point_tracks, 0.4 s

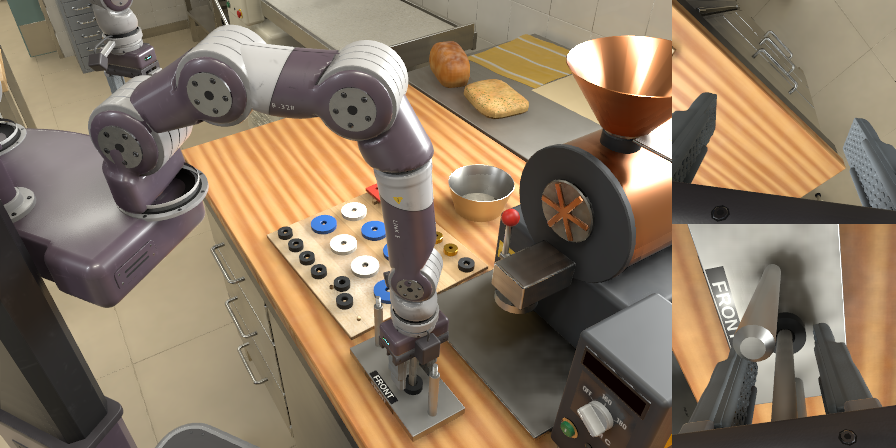R 123 237 946, 6 77 64, 88 -34 33, 43. L -382 -234 1171, 7 77 63, -89 -23 38, 94. Base. Camera 847, -7 -77 -63
0: (413.2, 321.2, 0.869)
1: (394.8, 379.3, 0.935)
2: (427.7, 362.6, 0.956)
10: (125.3, 47.3, 1.096)
11: (121.1, 100.9, 1.193)
12: (165.3, 110.0, 1.149)
base: (0.000, 0.000, 0.000)

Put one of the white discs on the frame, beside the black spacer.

0: (414.3, 302.5, 0.846)
1: (395.4, 363.4, 0.912)
2: (429.1, 346.6, 0.932)
10: (125.5, 47.3, 1.095)
11: (121.3, 100.9, 1.193)
12: (165.5, 110.0, 1.149)
